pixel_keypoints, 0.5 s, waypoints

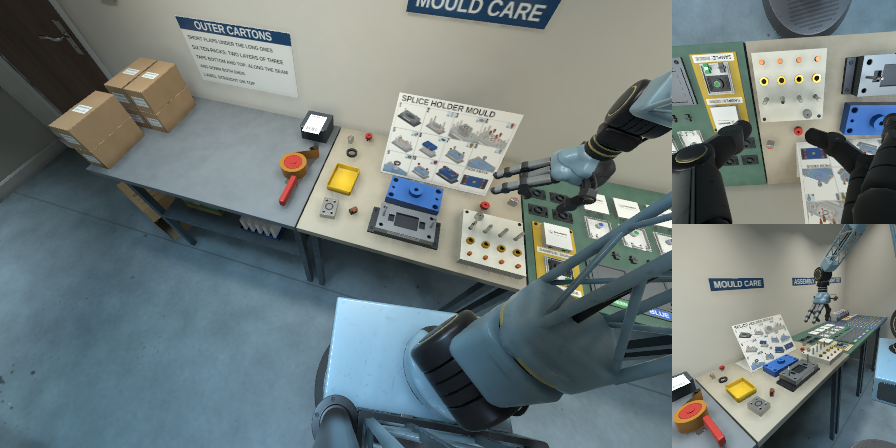R 564 -66 710, -1 52 86, -91 -35 20, 70, tips 0 -56 176, 30 124 157, 0 37 166, -30 124 157. Base. Camera 788, 0 -52 -86

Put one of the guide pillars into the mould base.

R722426542701475539679462534t500520482i500499500m500487493r500499500 B500500500
